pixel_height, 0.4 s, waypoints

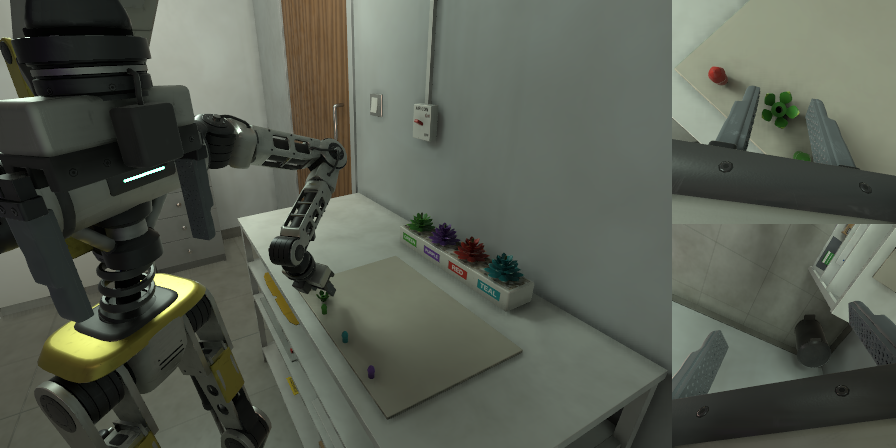R -152 133 247, 0 100 0, 38 0 92, 110. L -59 536 786, 31 81 50, 85 0 -52, 43. Base. Camera 583, -2 41 91, 100 5 0

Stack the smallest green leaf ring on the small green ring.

L322291034500500500500 B500500500
